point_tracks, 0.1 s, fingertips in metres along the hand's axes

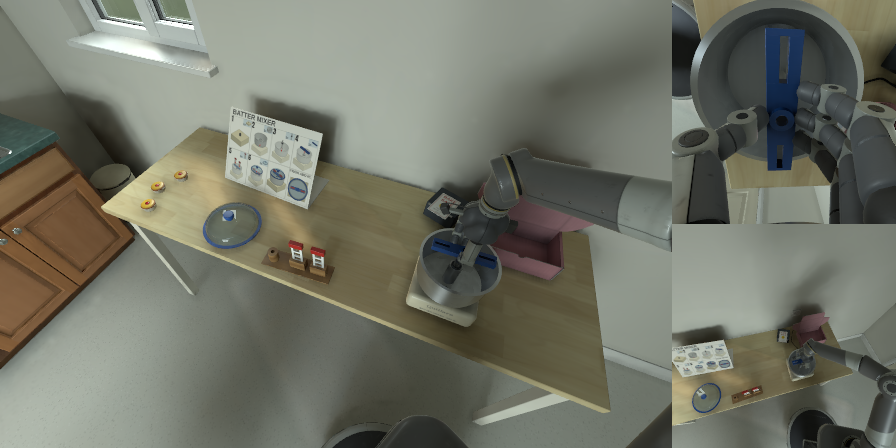R 345 67 802, 2 57 82, 39 -76 52, 25, tips 0 -27 175, 30 21 178, 0 21 178, -30 21 178. Base. Head 48 51. Camera 909, 0 -63 -78
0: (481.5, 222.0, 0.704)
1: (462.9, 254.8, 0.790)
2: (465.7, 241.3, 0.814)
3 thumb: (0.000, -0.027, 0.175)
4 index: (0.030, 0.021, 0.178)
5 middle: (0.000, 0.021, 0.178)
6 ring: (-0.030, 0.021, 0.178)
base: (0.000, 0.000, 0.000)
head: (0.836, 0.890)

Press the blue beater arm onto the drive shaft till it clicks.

0: (479.2, 224.9, 0.712)
1: (461.6, 254.8, 0.803)
2: (463.5, 245.7, 0.819)
3 thumb: (0.000, 0.010, 0.158)
4 index: (0.030, 0.000, 0.169)
5 middle: (0.000, -0.002, 0.169)
6 ring: (-0.030, 0.001, 0.170)
